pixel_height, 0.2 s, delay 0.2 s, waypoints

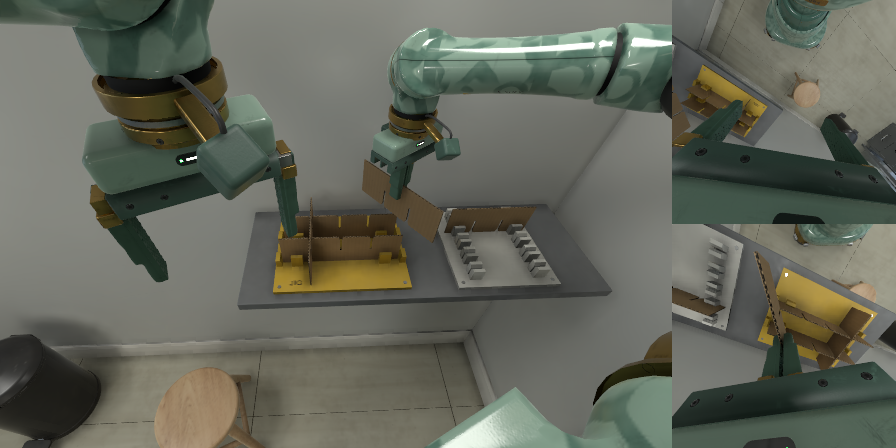R 112 355 428, 0 100 0, -78 0 -62, 2. L -101 217 187, 0 100 0, -90 0 -44, 110. Base. Camera 544, 0 72 70, 100 0 0

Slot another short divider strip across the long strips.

R377187189500527500498 L226242327 B500500500
